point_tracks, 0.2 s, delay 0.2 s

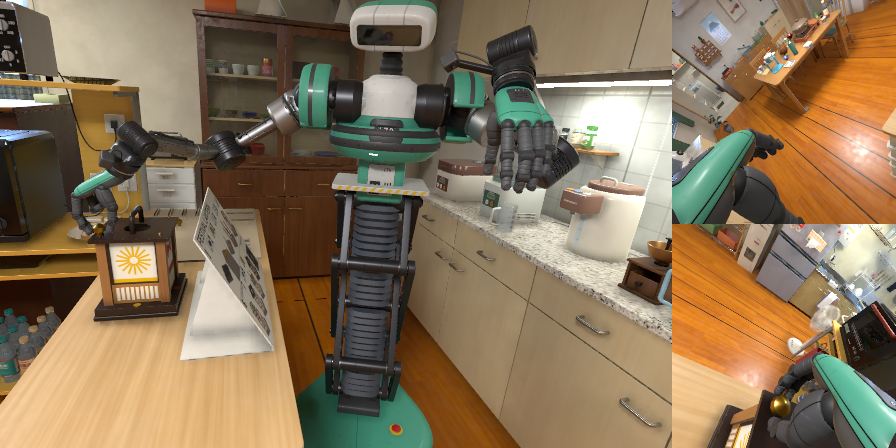R -529 8 838, -4 94 33, -100 -2 -7, 25, tips 15 24 125, 24 63 125, 6 65 125, -10 43 56, -22 42 51. L 256 -77 592, -6 95 32, 10 -31 95, 96, tips 15 12 123, 21 -106 124, 4 -106 125, -13 -107 122, -28 -104 102. Base. Camera 1367, 6 -95 -32
0: (88.0, 173.6, 0.799)
1: (107.9, 227.0, 0.840)
2: (86.8, 226.6, 0.837)
3: (0.015, 0.024, 0.125)
4: (0.024, 0.063, 0.125)
5: (0.006, 0.065, 0.125)
6: (-0.010, 0.043, 0.056)
7: (-0.022, 0.042, 0.051)
10: (513.8, 93.5, 0.554)
11: (487.4, 167.6, 0.647)
12: (510.3, 181.6, 0.538)
13: (0.015, 0.012, 0.123)
14: (0.021, -0.106, 0.124)
15: (0.004, -0.106, 0.125)
16: (-0.013, -0.107, 0.122)
17: (-0.028, -0.104, 0.102)
base: (0.000, 0.000, 0.000)

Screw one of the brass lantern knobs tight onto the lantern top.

0: (84.6, 173.6, 0.790)
1: (110.0, 222.5, 0.857)
2: (83.1, 230.1, 0.815)
3: (0.015, 0.021, 0.125)
4: (0.024, 0.071, 0.125)
5: (0.006, 0.072, 0.125)
6: (-0.010, 0.041, 0.064)
7: (-0.022, 0.040, 0.056)
10: (513.8, 93.5, 0.554)
11: (487.4, 167.7, 0.647)
12: (510.3, 181.6, 0.538)
